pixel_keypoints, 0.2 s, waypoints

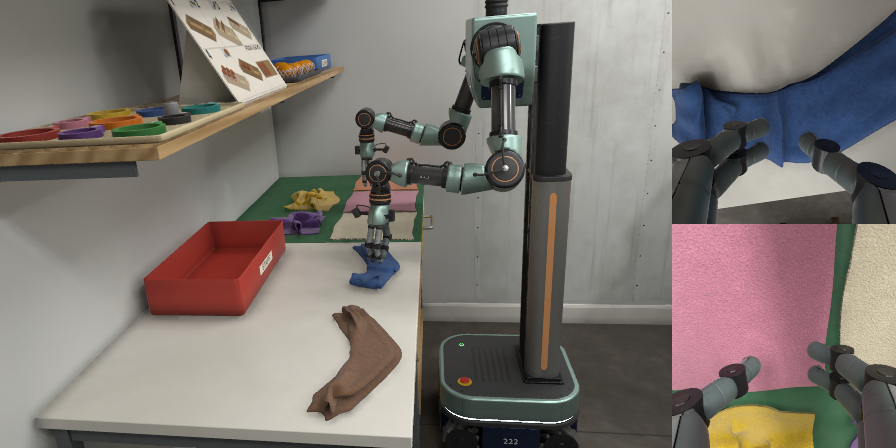R 125 -167 2072, 7 94 32, -16 33 -93, 40, tips 0 -29 146, 12 28 147, -12 28 147. L 122 87 1516, 2 97 23, 50 -21 84, 25, tips 0 21 146, 12 -20 146, -12 -20 146. Base. Camera 630, -7 -94 -32

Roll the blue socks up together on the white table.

R530387500533431498531435503t500500500i500500500m500499500 L538477477543535486535544481t500505500i500495500m500496500 B500500500
